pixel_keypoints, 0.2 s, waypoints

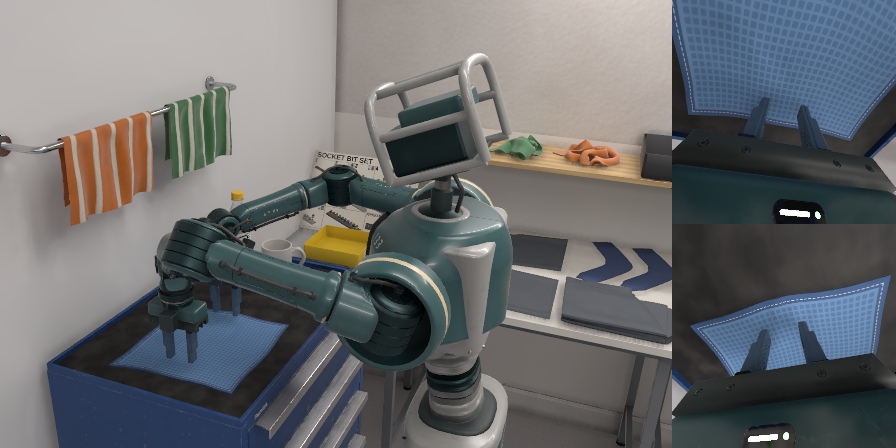R -254 195 1579, -2 93 37, 94 14 -30, 40. L -319 268 1407, -1 93 37, 94 14 -31, 40. Base. Camera 973, 2 -93 -37

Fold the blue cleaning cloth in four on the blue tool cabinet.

R388566504379631505402638505 L341629503357710503332701502 B500500500
